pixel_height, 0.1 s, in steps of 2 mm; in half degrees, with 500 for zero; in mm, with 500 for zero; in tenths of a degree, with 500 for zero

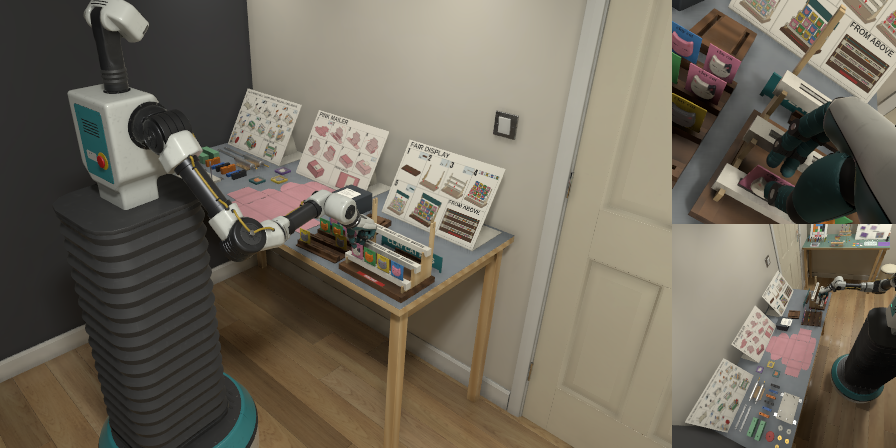R 68 893 1559, -3 99 16, 69 -9 72, 10, tips 15 34 124, 24 59 125, 6 59 126, -10 42 57, -22 41 51. Base. Camera 1798, 0 47 88, 100 0 0

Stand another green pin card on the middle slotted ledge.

R356241453500500500504t500498500i500503500m500504500r500498505l501498505 B500500500
